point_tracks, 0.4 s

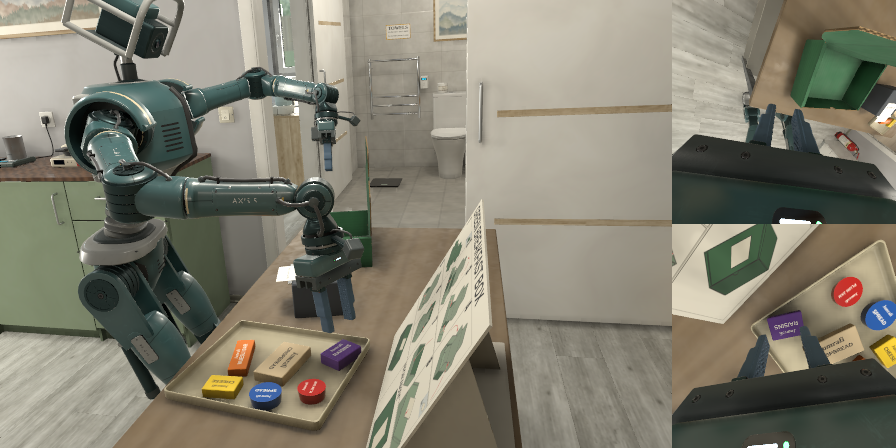R 4 159 927, 18 96 20, -66 27 -70, 44. L -22 -166 1590, 4 100 -3, -3 -3 -100, 24. Base. Camera 522, -6 -95 -31
0: (324.2, 249.5, 0.903)
1: (349.7, 310.3, 0.950)
2: (324.5, 325.1, 0.905)
10: (325.7, 124.1, 1.594)
11: (327.2, 164.3, 1.568)
12: (327.9, 166.4, 1.612)
base: (0.000, 0.000, 0.000)

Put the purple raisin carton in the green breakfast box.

0: (323.9, 260.8, 0.907)
1: (353.9, 317.9, 0.963)
2: (318.9, 339.3, 0.900)
10: (325.8, 124.2, 1.594)
11: (327.2, 164.4, 1.568)
12: (328.0, 166.5, 1.612)
